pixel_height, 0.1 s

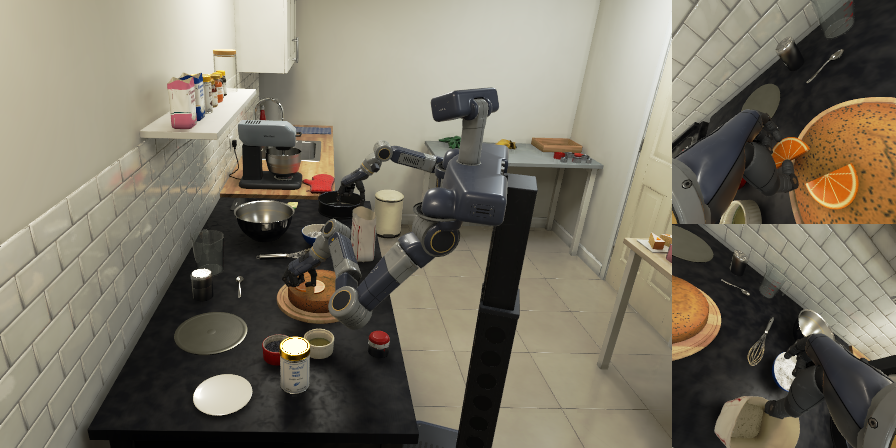R 78 696 1827, 0 100 -1, -100 0 6, 50, tips 15 2 124, 15 91 125, 6 44 74, -10 40 66, -22 39 59. L -92 850 1427, 0 100 0, 100 0 9, 19, tips 17 -23 107, 17 -70 107, 6 -45 62, -10 -42 56, -22 -42 51. Base. Camera 948, 1 40 92, 100 -3 0

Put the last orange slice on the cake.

R349201252500500500501t500500500i500500500m500500500r500500500l500500500 L306281097500503500484t499497499i501505498m500501501r500500500l501501500 B500500500
